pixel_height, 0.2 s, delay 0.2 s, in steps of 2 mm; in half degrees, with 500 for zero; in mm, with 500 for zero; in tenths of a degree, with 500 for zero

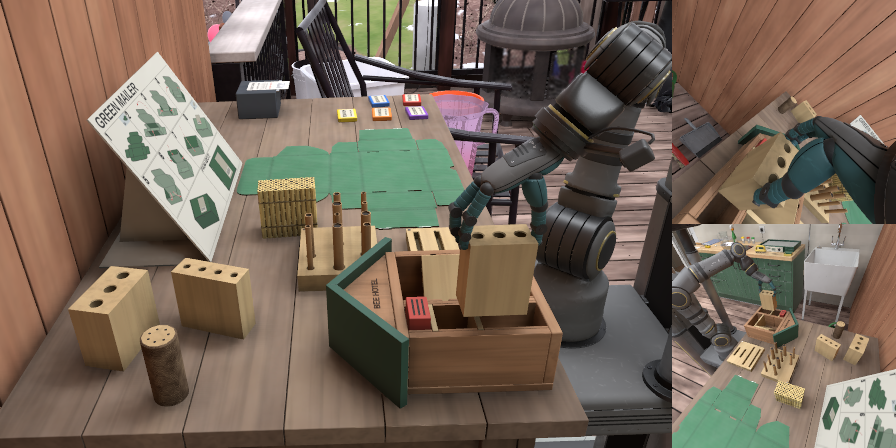R 171 351 585, -3 100 0, -100 -3 -3, 69, tips 13 -1 105, 18 80 106, 4 81 105. Base. Camera 1400, -2 49 87, 100 3 0

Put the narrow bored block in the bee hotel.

R520241518501503499485t500520501i500487501m500493500
